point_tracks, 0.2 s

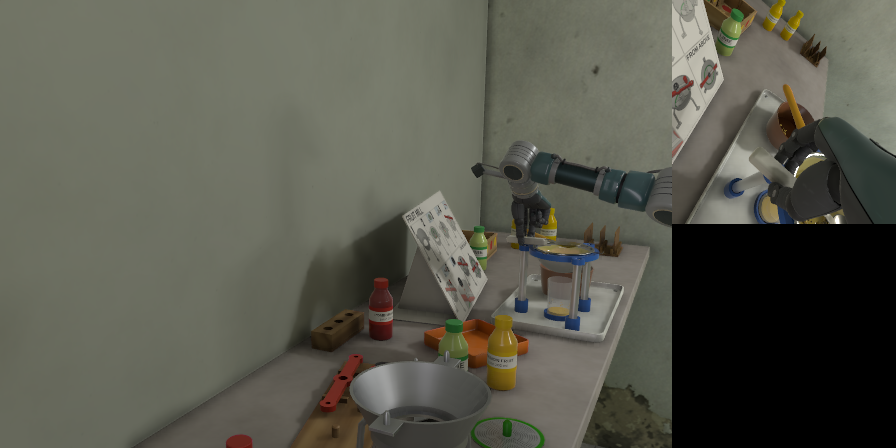R 447 35 1580, 1 98 20, 54 -18 82, 16, tips 16 35 124, 23 68 125, 6 64 125, -10 40 58, -21 39 53. Base. Camera 540, -1 -98 -20
0: (524.6, 187.7, 1.556)
1: (520.0, 239.0, 1.565)
2: (524.7, 236.0, 1.595)
3: (0.016, 0.035, 0.124)
4: (0.023, 0.068, 0.125)
5: (0.006, 0.064, 0.125)
6: (-0.010, 0.040, 0.058)
7: (-0.021, 0.039, 0.053)
base: (0.000, 0.000, 0.000)

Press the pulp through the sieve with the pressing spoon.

0: (528.3, 182.7, 1.549)
1: (524.4, 233.7, 1.564)
2: (526.3, 231.9, 1.583)
3: (0.016, 0.044, 0.121)
4: (0.023, 0.064, 0.124)
5: (0.006, 0.058, 0.122)
6: (-0.010, 0.041, 0.057)
7: (-0.021, 0.040, 0.052)
